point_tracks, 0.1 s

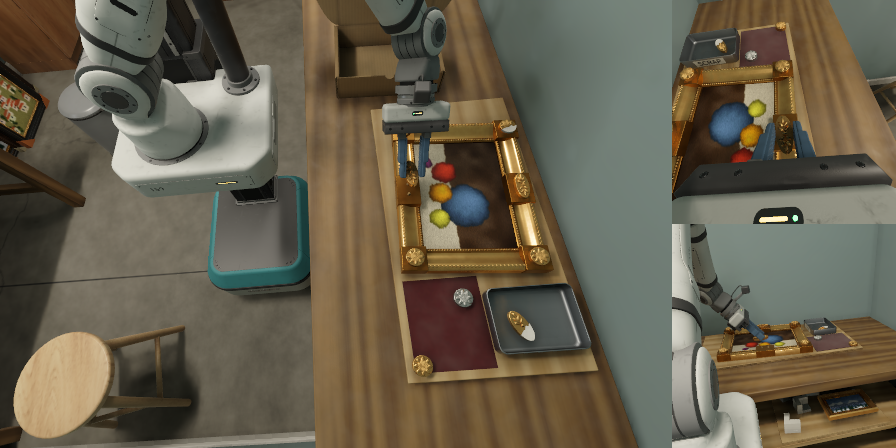R 146 -103 606, 6 90 43, -100 4 5, 25. Base. Camera 617, -6 -38 -92
0: (414.3, 102.7, 0.555)
1: (423.1, 168.6, 0.605)
2: (399.4, 169.8, 0.608)
base: (0.000, 0.000, 0.000)

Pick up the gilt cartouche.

0: (413.5, 96.7, 0.567)
1: (414.9, 162.3, 0.618)
2: (404.5, 162.6, 0.619)
